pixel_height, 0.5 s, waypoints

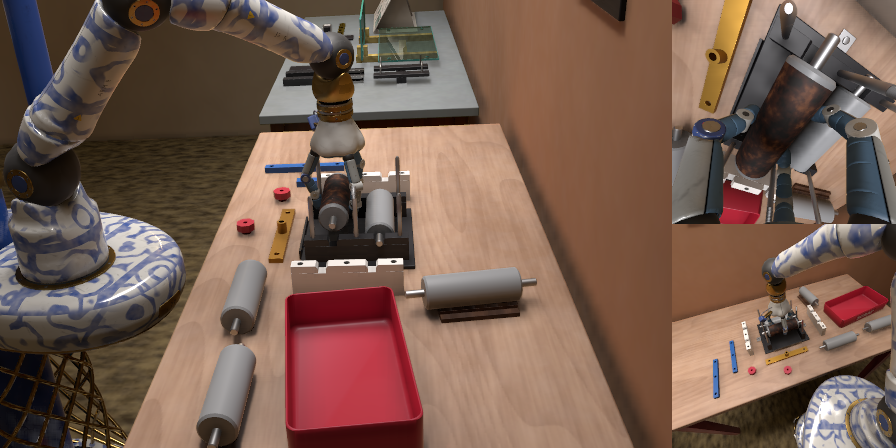R -24 545 1198, 1 100 -1, 100 -1 -6, 63, tips 0 -39 150, 34 20 147, -35 20 147. Base. Camera 627, -3 44 90, 100 6 0

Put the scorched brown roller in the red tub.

R335120235500499500485t500519496i488487496m512487496 B500500500
